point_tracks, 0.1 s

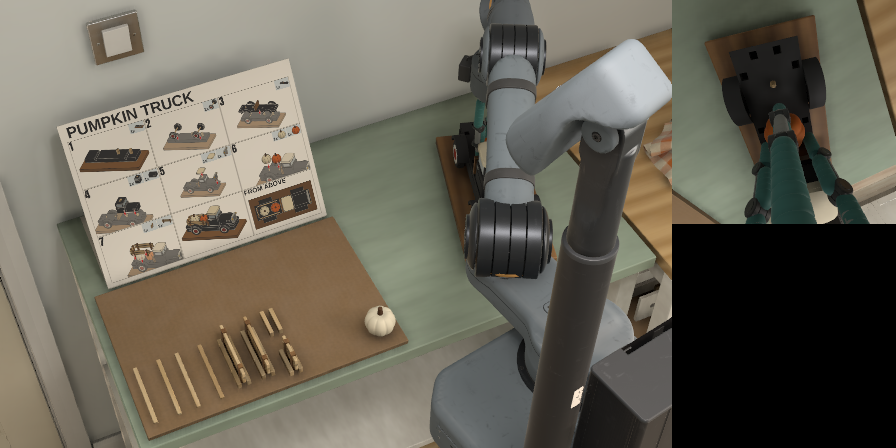R 289 -144 2058, 3 68 73, 81 -45 38, 48. Base. Camera 1519, -2 -68 -73
0: (496.9, 94.7, 1.970)
1: (477.9, 152.5, 2.045)
2: (506.0, 137.0, 2.071)
base: (0.000, 0.000, 0.000)

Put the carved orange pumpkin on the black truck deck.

0: (496.8, 96.0, 1.972)
1: (480.5, 152.3, 2.049)
2: (503.2, 139.7, 2.070)
